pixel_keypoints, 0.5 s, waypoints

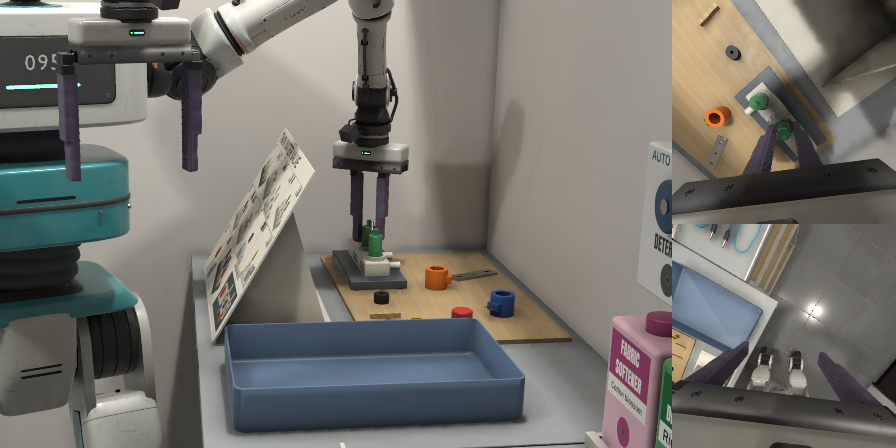R -234 -68 1243, -2 97 24, -87 10 -48, 128. L 59 16 1966, -2 97 24, -93 -11 35, 32. Base. Camera 566, 2 -97 -24

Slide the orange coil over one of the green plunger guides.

R295254500 L539367489517462491558467488 B500500500
